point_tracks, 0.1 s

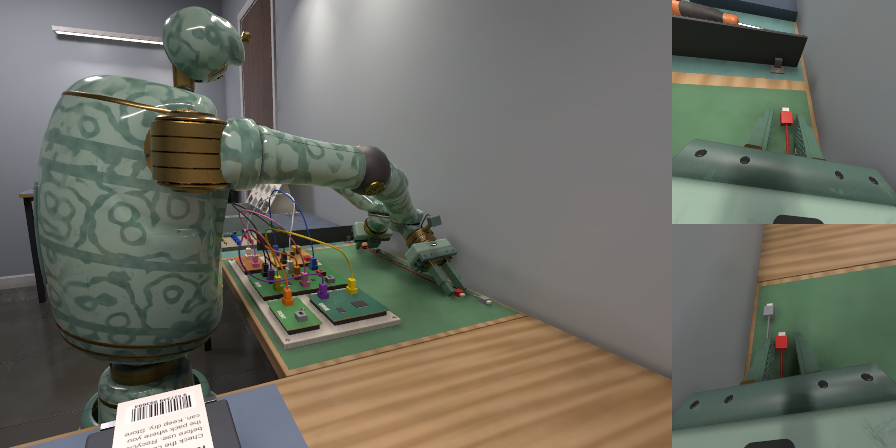R 264 142 859, 42 73 -53, -84 10 -53, 29. L 90 66 1237, -18 45 88, 97 -4 22, 30. Base. Camera 1121, 1 -98 -20
0: (424.4, 245.8, 0.923)
1: (461.2, 285.1, 0.872)
2: (446.4, 289.2, 0.846)
10: (373.1, 227.3, 1.132)
11: (370.6, 243.3, 1.243)
12: (355.6, 244.1, 1.232)
base: (0.000, 0.000, 0.000)

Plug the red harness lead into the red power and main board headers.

0: (425.0, 246.9, 0.923)
1: (461.9, 286.4, 0.872)
2: (447.0, 290.5, 0.846)
10: (373.0, 227.9, 1.133)
11: (370.6, 244.0, 1.244)
12: (355.6, 244.8, 1.233)
